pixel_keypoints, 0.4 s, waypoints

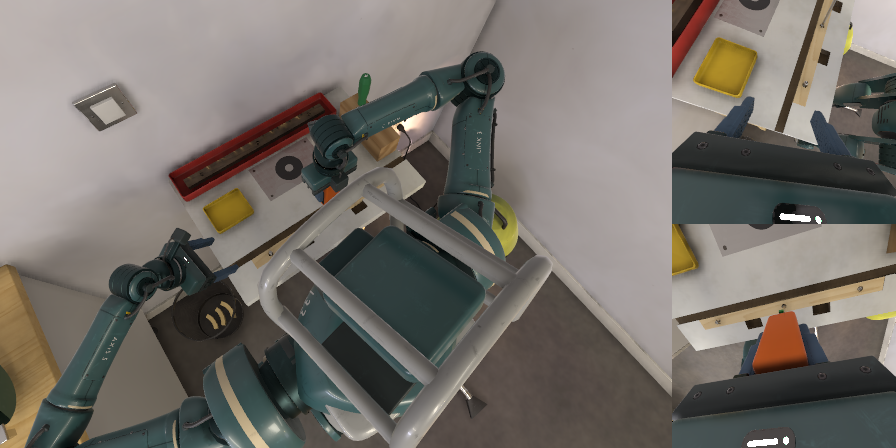R -18 -78 809, -5 36 93, 81 -54 25, 42. L -269 73 808, 45 -16 88, 69 68 -23, 80. Base. Camera 884, 4 -36 -93

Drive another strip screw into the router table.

R493412512483460512500443509 L340566501397569501371523501 B500500500
